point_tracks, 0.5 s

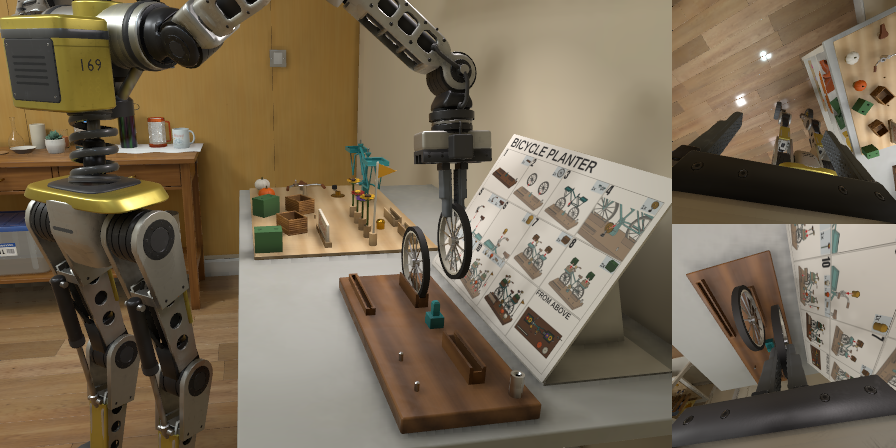R 185 -23 834, 3 100 6, 99 -4 16, 9. L -493 -434 1429, -1 95 30, 89 15 -44, 110. Base. Camera 404, 1 -95 -30
0: (450.9, 131.7, 0.827)
1: (443.4, 208.6, 0.832)
2: (460.9, 208.0, 0.837)
10: (148.5, 14.8, 1.392)
11: (170.8, 62.8, 1.400)
12: (135.5, 62.1, 1.457)
base: (0.000, 0.000, 0.000)

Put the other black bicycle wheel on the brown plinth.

0: (460.8, 144.1, 0.704)
1: (455.3, 234.2, 0.709)
2: (469.5, 233.6, 0.712)
